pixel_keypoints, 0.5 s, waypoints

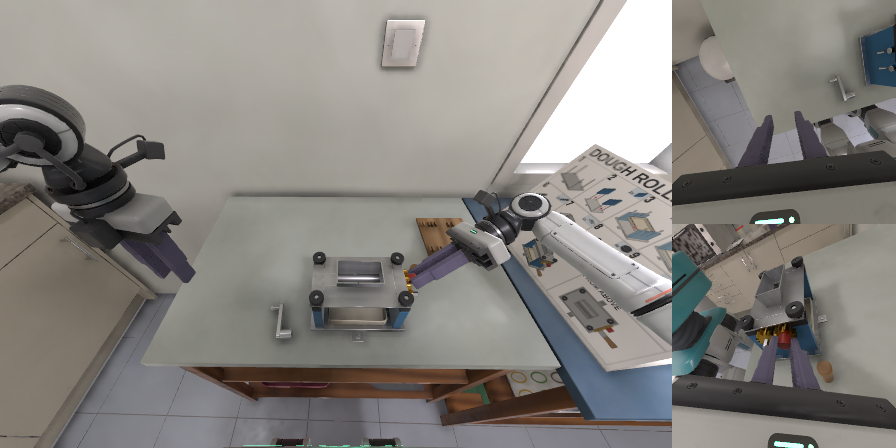R 175 119 493, -82 55 16, 0 -27 96, 21. L -290 86 403, 0 70 72, 98 14 -14, 37. Base. Head 0 46. Camera 526, 0 -70 -72

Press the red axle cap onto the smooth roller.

R629535501581582521578575481 L296501500 B500500499 E499500
